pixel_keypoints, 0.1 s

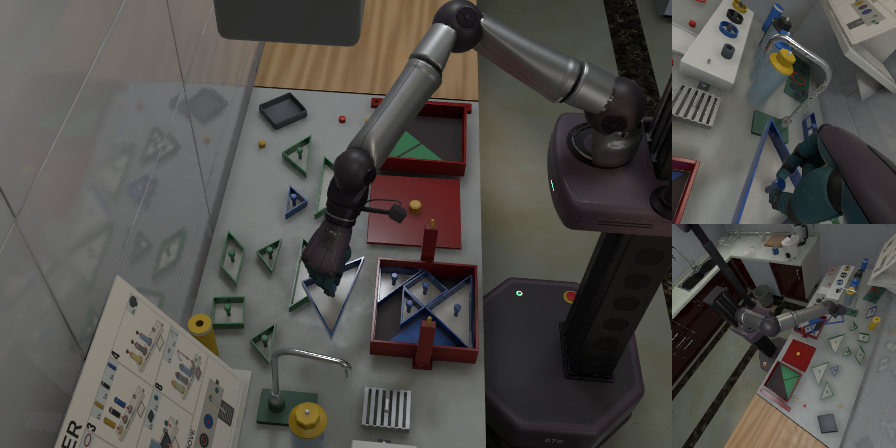R -5 118 1472, 0 64 77, -46 68 -57, 2, tips 15 35 124, 15 61 126, 7 45 63, -10 43 56, -22 42 51. Base. Camera 1363, 0 -65 -76

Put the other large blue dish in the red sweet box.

R513516480516573480511580483t501509497i501492498m500500500r500500500l501499500 B500500500
